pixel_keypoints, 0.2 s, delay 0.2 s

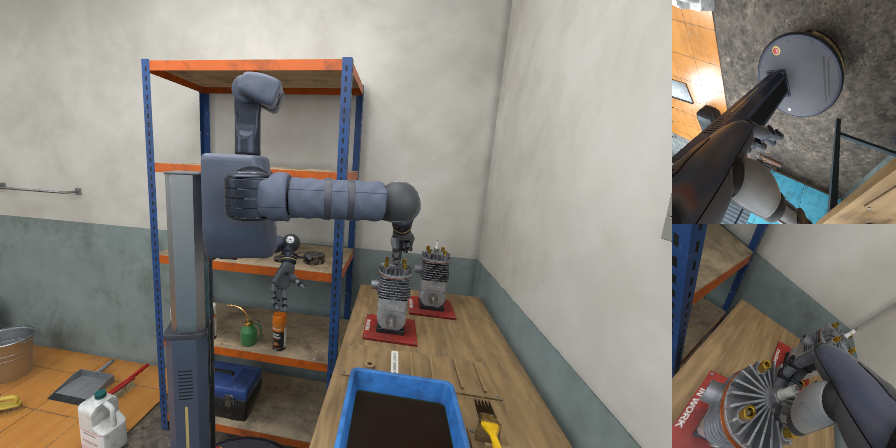R 217 130 1173, -4 98 20, 28 -18 94, 13, tips 12 33 124, 24 62 125, 6 61 124, -10 41 57, -21 41 52. L -156 268 1181, 40 56 -72, 64 -74 -22, 96, tips 15 12 123, 21 -106 124, 4 -106 125, -13 -107 122, -28 -104 102. Base. Camera 602, 5 -98 -18

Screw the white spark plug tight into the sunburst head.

R561504501556552509560551493t505512496i498491497m500496498r499501499l500500500 L447575500 B500500500
